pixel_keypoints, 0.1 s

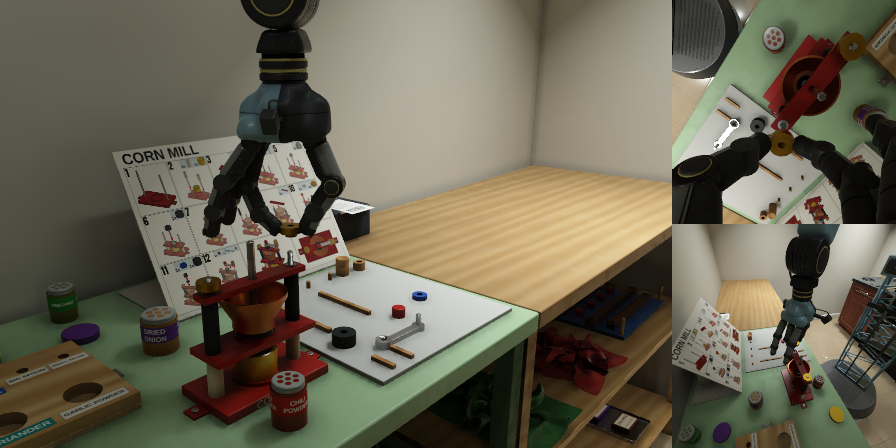R -62 -6 799, 1 96 28, -99 -3 16, 22, tips 0 -26 175, 30 95 176, 0 19 178, -30 94 177. Camera 431, -1 -96 -28

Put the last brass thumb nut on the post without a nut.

R448371503460507504441507502t500514495i500500500m500480491r500500500
